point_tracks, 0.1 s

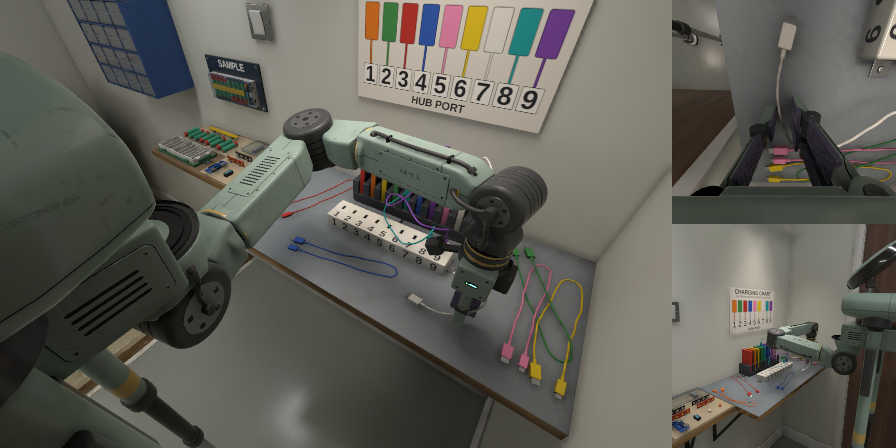R 223 154 549, 4 75 66, 58 -56 60, 18. Base. Camera 534, -4 -75 -66
0: (479.0, 265.3, 0.469)
1: (457.1, 317.8, 0.537)
2: (464.3, 302.2, 0.560)
base: (0.000, 0.000, 0.000)

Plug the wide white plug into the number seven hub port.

0: (478.9, 257.6, 0.461)
1: (450.4, 316.8, 0.523)
2: (469.9, 291.8, 0.559)
